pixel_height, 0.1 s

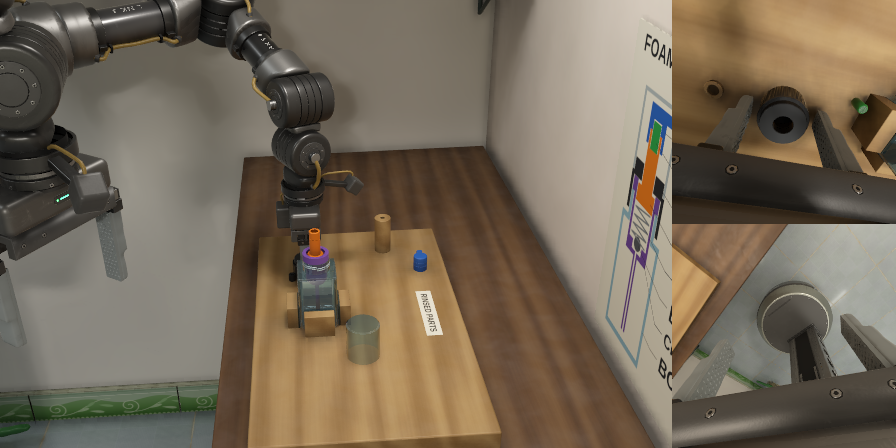R -256 395 607, 0 100 0, -52 0 -85, 110. L -68 688 1141, 0 100 0, 7 0 -100, 62. Base. Camera 738, -1 47 88, 100 3 0

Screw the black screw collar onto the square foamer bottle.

R067296343 L306263050500500500476 B500500500
